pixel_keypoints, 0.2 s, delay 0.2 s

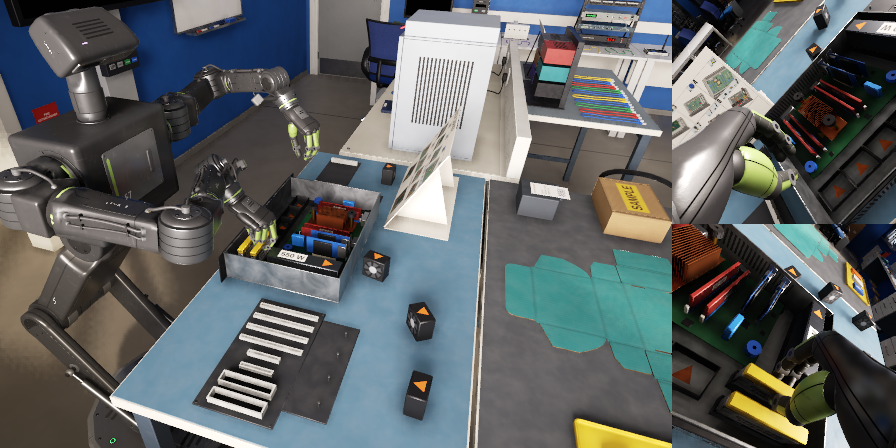R -189 49 1128, 0 83 55, 95 18 -26, 9, tips 15 32 124, 24 56 125, 5 56 124, -10 43 56, -22 42 51. L -98 -206 1299, -2 83 55, -84 -31 44, 13, tips 15 -33 125, 24 -61 125, 7 -61 125, -10 -40 66, -22 -39 60. Base. Camera 745, 3 -83 -56

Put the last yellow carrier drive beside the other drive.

R423469502419526503433531501t500495500i500505500m500505500r500499500l501500500 L465336500462393500471397500t500500500i500500500r500500499l500500500 B500500500
